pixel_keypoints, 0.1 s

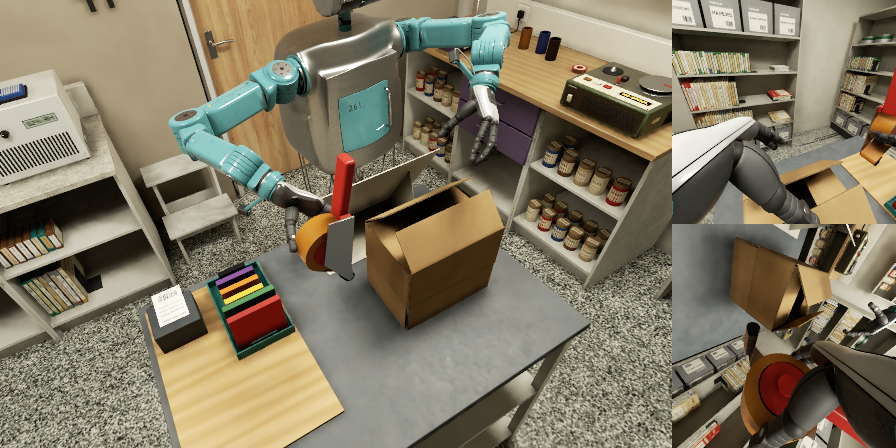R -32 35 826, 36 82 -45, 88 -15 44, 96, tips 16 -10 123, 22 110 120, 5 109 125. L 275 -177 936, -55 77 33, -44 -60 67, 96, tips 15 12 123, 21 -104 125, 4 -106 125. Base. Camera 972, -7 -72 -69

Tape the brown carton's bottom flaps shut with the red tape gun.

R463454500457532502507518498t497530502i498480505m500474502 L655312500604364500637400500t500500500i500499500m500500500 B505530495
